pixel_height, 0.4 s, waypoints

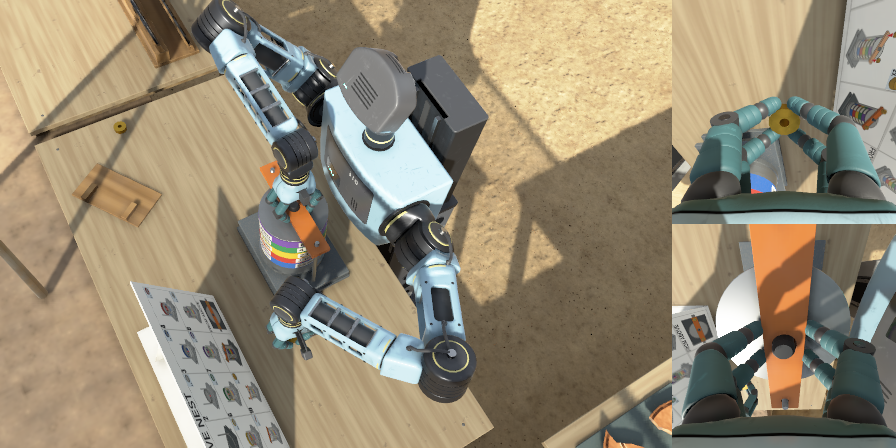R 0 1220 680, 1 100 0, 87 -1 49, 37, tips 19 -26 130, 19 27 130, -19 27 131, -19 -26 131. L 4 1337 425, 0 100 1, -92 0 -39, 5, tips 19 11 129, 19 -11 129, -19 -11 129, -19 11 130. Base. Camera 1458, 7 88 46, 100 -8 0

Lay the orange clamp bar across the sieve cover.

R292206235499500501506t500496500i500504500m500504500r500496500 L290333121500501500495t498491496i503518491m504515493r504482491 B500500500
